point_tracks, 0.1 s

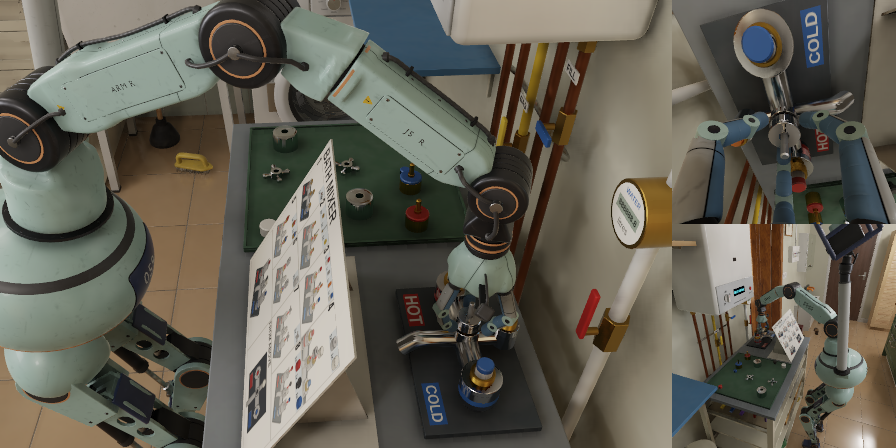R 199 140 942, -1 75 66, -79 -42 46, 42, tips 0 -29 146, 25 14 147, -25 14 147. Base. Camera 827, 0 -75 -66
0: (481.9, 259.6, 0.862)
1: (487.3, 326.8, 0.928)
2: (450.8, 306.9, 0.956)
3: (0.000, -0.029, 0.146)
4: (0.025, 0.014, 0.147)
5: (-0.025, 0.014, 0.147)
base: (0.000, 0.000, 0.000)

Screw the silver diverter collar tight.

0: (481.5, 259.9, 0.862)
1: (488.4, 325.2, 0.930)
2: (449.8, 308.3, 0.954)
4: (0.024, 0.015, 0.147)
